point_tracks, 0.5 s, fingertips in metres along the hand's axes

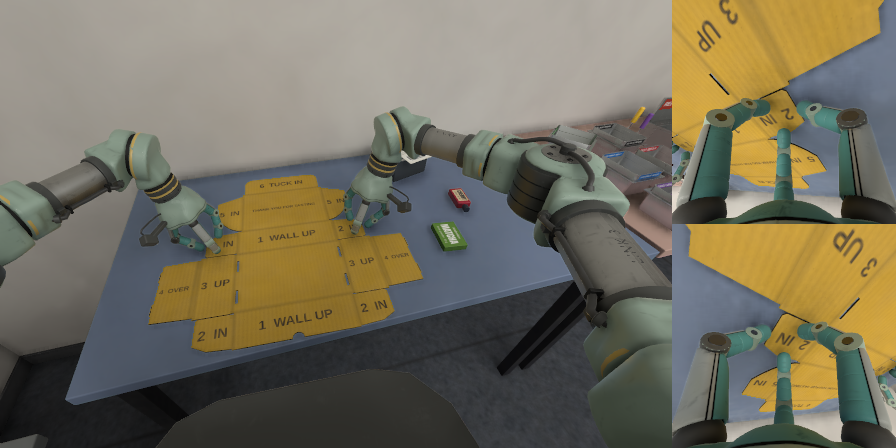R 54 -4 733, -25 74 63, -95 -6 -32, 36, tips 0 -25 146, 23 13 146, -23 13 147. L -283 42 684, 25 67 70, -95 31 4, 36, tips 0 25 146, 23 -13 147, -23 -13 147. Base. Camera 520, 0 -73 -69
0: (373.9, 180.5, 0.658)
1: (367.9, 222.1, 0.742)
2: (346.4, 220.7, 0.725)
3 thumb: (0.000, -0.025, 0.146)
4 index: (0.023, 0.013, 0.146)
5 middle: (-0.023, 0.013, 0.147)
10: (176.4, 203.3, 0.601)
11: (197.7, 245.4, 0.686)
12: (220.9, 237.6, 0.683)
13 thumb: (0.000, 0.025, 0.146)
14 index: (0.023, -0.013, 0.147)
15 middle: (-0.023, -0.013, 0.147)
base: (0.000, 0.000, 0.000)

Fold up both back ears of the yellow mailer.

0: (369.3, 181.0, 0.656)
1: (364.1, 222.8, 0.740)
2: (341.6, 221.3, 0.722)
3 thumb: (0.000, -0.028, 0.147)
4 index: (0.023, 0.013, 0.147)
10: (182.5, 202.4, 0.602)
11: (202.6, 244.6, 0.687)
12: (226.7, 236.5, 0.684)
13 thumb: (0.000, 0.028, 0.147)
14 index: (0.023, -0.014, 0.147)
15 middle: (-0.023, -0.014, 0.147)
